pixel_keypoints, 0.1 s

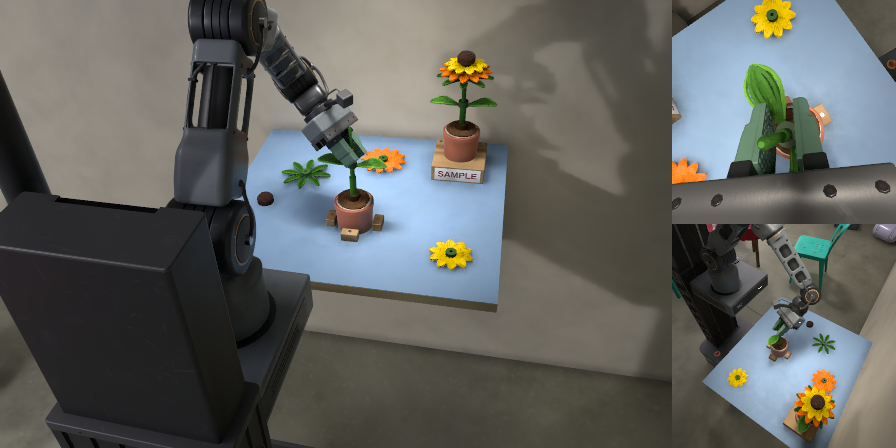R 34 -137 1284, 61 79 8, -60 53 -60, 18. Base. Camera 1668, -6 -78 -62

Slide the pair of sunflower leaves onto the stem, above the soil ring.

R480336508521402507512413509
